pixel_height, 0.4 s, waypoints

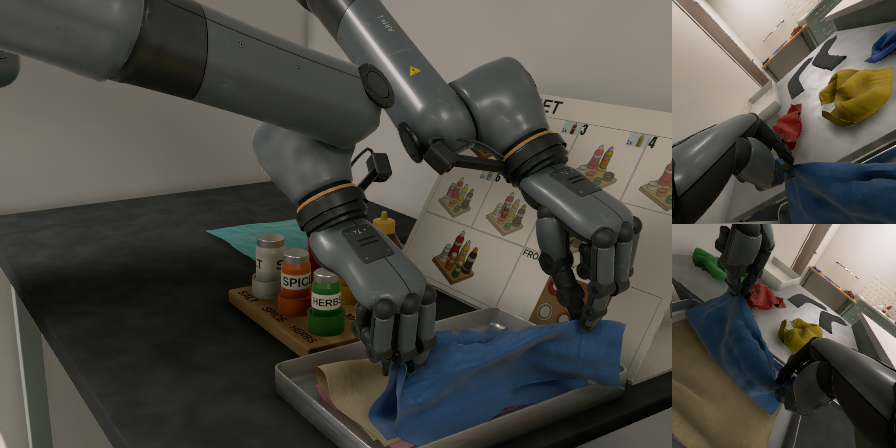R 57 319 641, 6 100 6, 60 1 -80, 0, tips 16 41 122, 24 54 123, 6 45 63, -14 43 56. L 233 275 662, 13 99 -7, -62 13 77, 0, tips 16 -39 123, 24 -53 124, 6 -45 63, -14 -43 56. Base. Camera 390, 0 28 96, 100 -1 0

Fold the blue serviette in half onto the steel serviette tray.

R387363067501500504500t503515494i499486494m500500500r500500500 L574319099502496504500t502491497i499508497m500500500r500501500 B500500500
